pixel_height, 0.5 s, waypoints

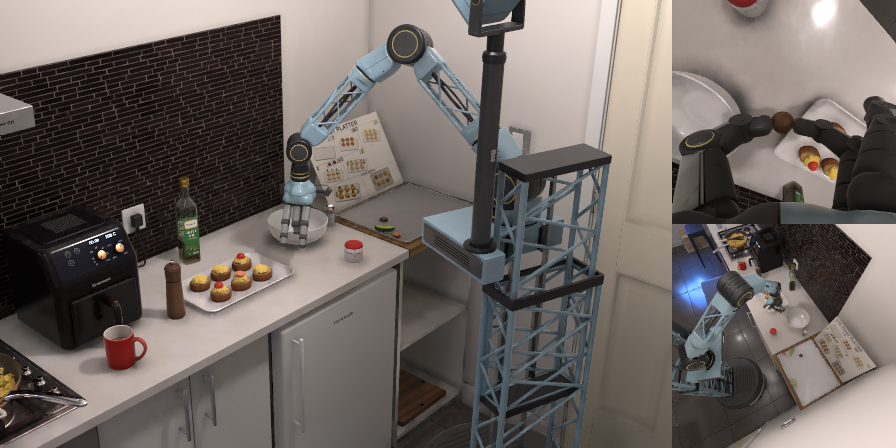R -111 1231 2625, 0 100 0, -19 0 -98, 24, tips 0 -26 158, 30 109 169, 0 21 159, -30 109 169. Camera 1354, 0 42 91, 100 0 0

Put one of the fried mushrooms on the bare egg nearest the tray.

R270247098500497501485t500502499i500500500m500497499r500500500
